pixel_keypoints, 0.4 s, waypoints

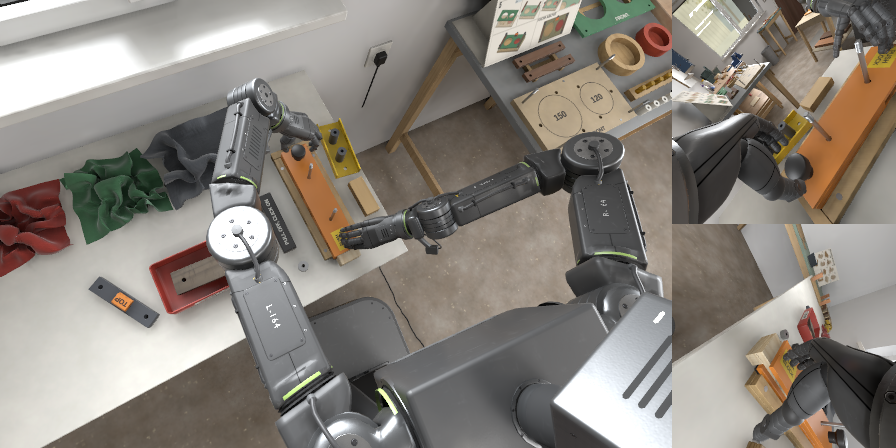R 66 26 854, -35 -7 93, -86 42 -29, 81, tips 13 -10 103, 19 88 105, 3 89 106, -10 90 102, -24 88 86. L -88 -183 842, -15 27 95, -97 13 -19, 48, tips 13 -9 104, 18 -69 105, 3 -70 105, -10 -70 102, -23 -72 92. Base. Camera 866, 15 -27 -95

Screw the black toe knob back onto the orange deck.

R556482477549467479515491485t500501501i500497501m500500500l501500501 L443351411429398423457390424t501499500i500501500m500500500r500500500l501500500 B500500500
